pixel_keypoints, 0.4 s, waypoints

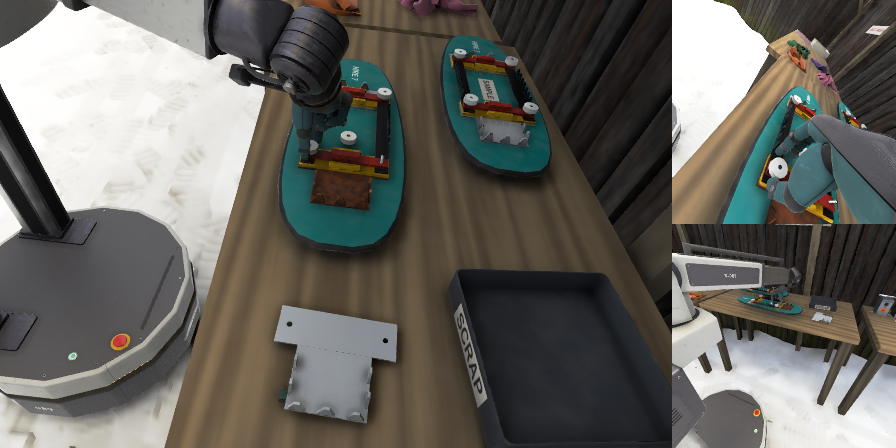R -42 -131 679, -11 67 73, 20 -71 68, 32, tips 16 24 122, 24 70 123, 5 70 123, -8 29 69, -17 31 60. Base. Camera 1338, 10 -67 -73

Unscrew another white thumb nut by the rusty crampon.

R478270501457380513488371491t499500500i500501500m501501500r499503508l499501508 B500500500
